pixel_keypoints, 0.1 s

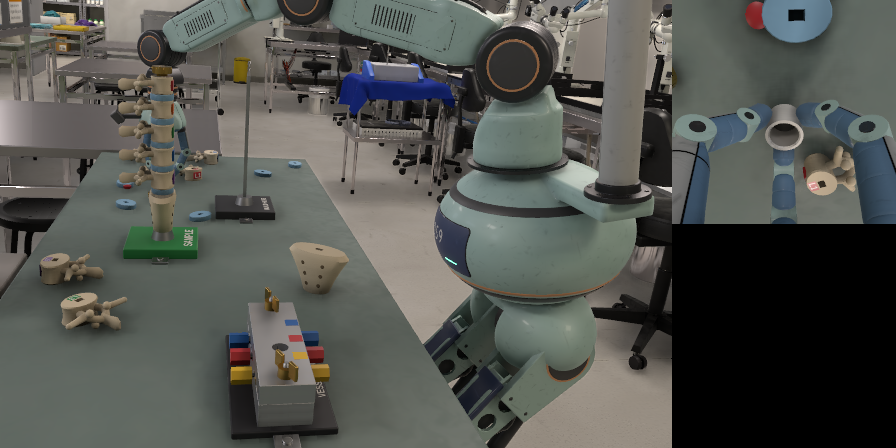R -367 -113 1383, -8 95 31, 8 -30 95, 22, tips 0 -19 146, 17 9 146, -16 9 147. Base. Camera 378, 8 -95 -31

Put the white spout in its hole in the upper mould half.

R326315492325402497329398487t500508496i489494494m512493495
